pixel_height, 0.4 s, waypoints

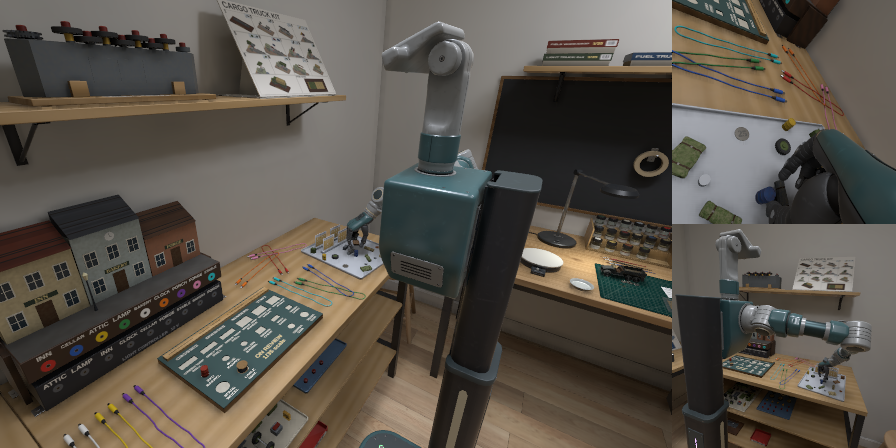R 99 626 1206, 0 100 0, -97 0 -23, 14, tips 15 27 124, 15 67 126, 6 44 74, -10 40 66, -21 39 59. Base. Camera 680, 1 40 91, 100 -2 0

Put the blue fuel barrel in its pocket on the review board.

R355250026500500500499t500500500i500500499m500500500r500500500l500500499 B500500500
